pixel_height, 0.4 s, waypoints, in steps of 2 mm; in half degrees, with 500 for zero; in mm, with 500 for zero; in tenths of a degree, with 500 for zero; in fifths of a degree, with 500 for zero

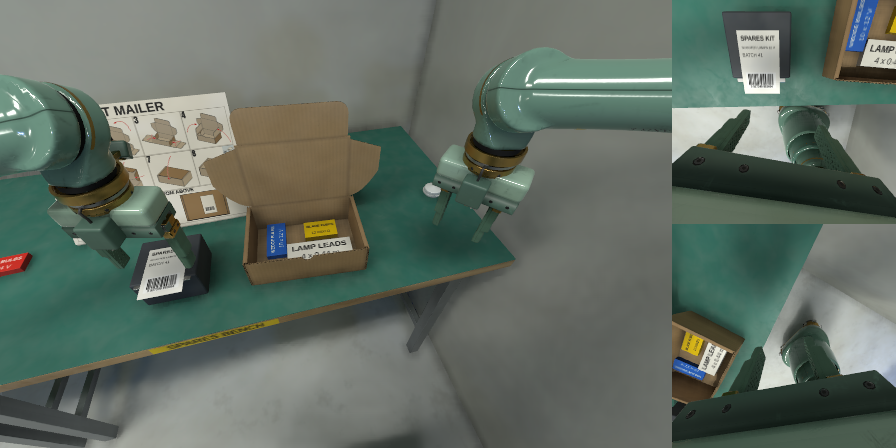R 200 332 308, 0 100 1, 81 0 -58, 55. L -270 335 243, 0 100 0, 100 0 1, 90. Base. Head 0 47. Camera 1329, 0 73 68, 100 0 0

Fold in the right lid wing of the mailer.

R460216507499500500500 L148250505500500500500 B500500500 E500500
